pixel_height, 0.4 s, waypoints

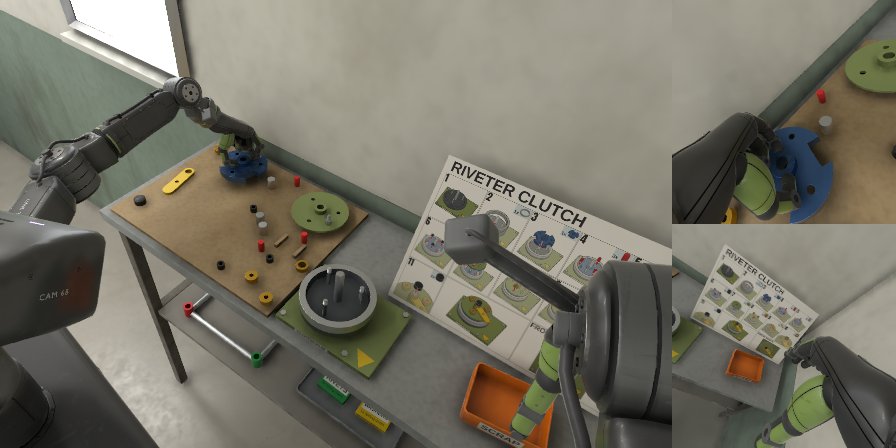R 211 354 185, 0 100 0, 67 0 74, 96, tips 15 -12 123, 21 106 124, 4 106 125, -13 107 122, -28 104 102. L -181 692 896, 10 98 -17, -84 -1 -54, 16, tips 17 -25 108, 17 -66 109, 6 -45 62, -10 -43 56, -22 -42 51. Base. Camera 736, 5 70 71, 100 -7 0

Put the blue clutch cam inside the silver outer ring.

R552375383 L247155090500504500485t502482491i504519489m500500500r500500500l501501500 B500500500
